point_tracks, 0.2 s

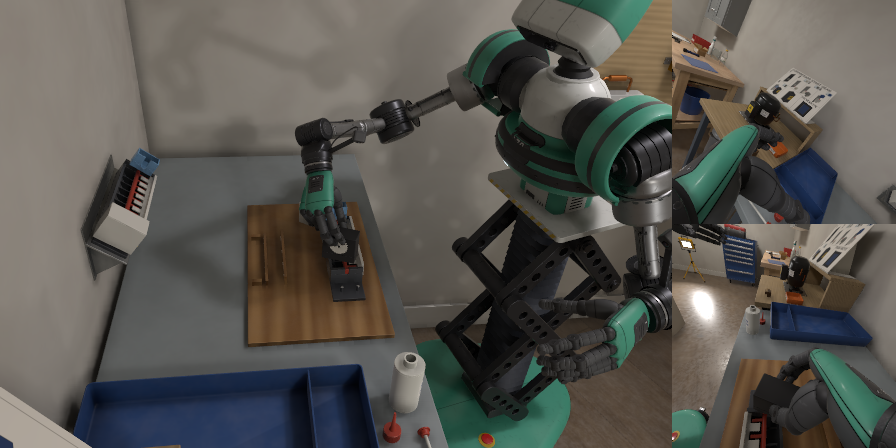R 9 21 1206, 36 82 45, -26 55 -80, 32, tips 15 22 124, 24 69 125, 7 70 125, -10 43 56, -22 42 51. L 299 147 805, -92 7 38, 31 -44 84, 96, tips 15 12 123, 21 -106 124, 4 -106 125, -13 -107 122, -28 -104 102. Base. Camera 866, 5 -82 -58
0: (318.3, 184.6, 1.152)
1: (342.2, 225.9, 1.227)
2: (336.1, 239.7, 1.185)
3: (0.015, 0.022, 0.124)
4: (0.024, 0.069, 0.125)
5: (0.007, 0.070, 0.125)
6: (-0.010, 0.043, 0.056)
7: (-0.022, 0.042, 0.051)
10: (641.5, 326.4, 0.760)
11: (546.0, 303.5, 0.854)
12: (546.0, 352.3, 0.756)
13: (0.015, 0.012, 0.123)
14: (0.021, -0.106, 0.124)
15: (0.004, -0.106, 0.125)
16: (-0.013, -0.107, 0.122)
17: (-0.028, -0.104, 0.102)
base: (0.000, 0.000, 0.000)

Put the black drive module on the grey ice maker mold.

0: (324.5, 194.7, 1.127)
1: (346.3, 235.2, 1.204)
2: (346.0, 245.8, 1.174)
3: (0.018, 0.050, 0.115)
4: (0.022, 0.055, 0.121)
5: (0.005, 0.056, 0.120)
6: (-0.010, 0.043, 0.055)
10: (641.8, 326.6, 0.760)
11: (546.3, 303.5, 0.854)
12: (546.2, 352.3, 0.756)
base: (0.000, 0.000, 0.001)
